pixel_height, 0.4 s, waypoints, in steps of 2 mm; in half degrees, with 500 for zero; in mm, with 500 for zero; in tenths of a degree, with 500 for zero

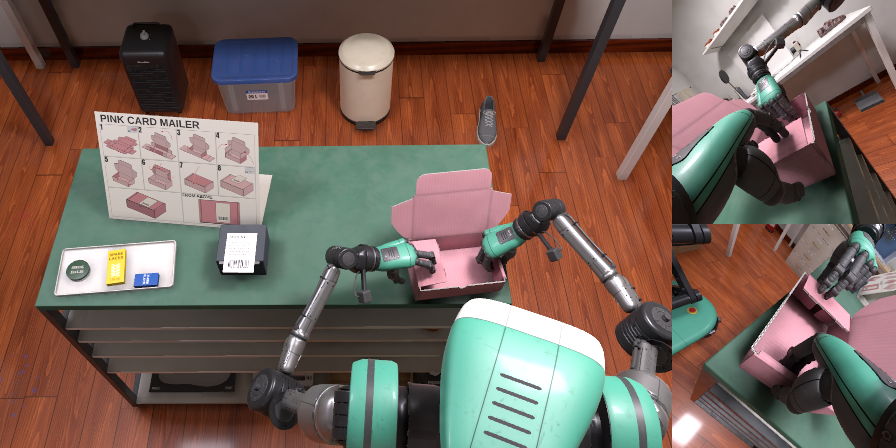R 369 1366 771, 5 100 2, -98 5 -17, 3, tips 16 36 124, 23 54 123, 5 54 122, -10 44 56, -22 41 51. L 165 1325 727, 44 89 10, -87 45 -20, 65, tips 15 -7 124, 24 -86 125, 6 -87 125, -10 -41 66, -21 -39 60. Base. Camera 2237, -2 83 55, 100 2 0

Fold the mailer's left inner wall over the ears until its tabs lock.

R493267430498501501497t503529487i499492497m500493497r500499500l500500500 L417274450496500516466t501478498i499514499m500510499r500500496l501500497 B500500500
